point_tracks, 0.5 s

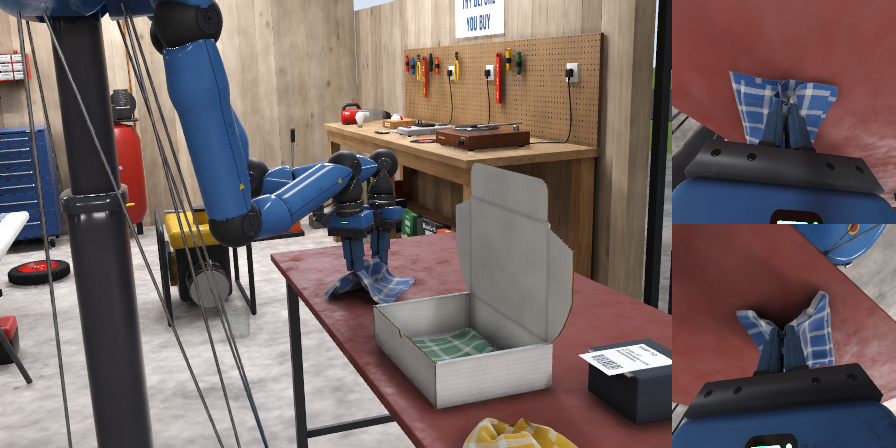R 44 92 1587, 12 96 27, -86 -4 51, 9. L 107 79 1719, -2 100 10, 87 7 -49, 10. Base. Camera 527, -5 -97 -22
0: (348.4, 212.7, 1.554)
1: (360.1, 264.3, 1.579)
2: (348.7, 263.4, 1.594)
10: (380.3, 206.3, 1.707)
11: (384.4, 255.9, 1.711)
12: (373.2, 254.8, 1.726)
base: (0.000, 0.000, 0.000)

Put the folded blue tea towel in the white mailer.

0: (348.5, 212.7, 1.554)
1: (359.3, 264.3, 1.580)
2: (349.5, 263.5, 1.593)
10: (379.8, 207.4, 1.707)
11: (391.3, 257.9, 1.700)
12: (365.0, 255.2, 1.735)
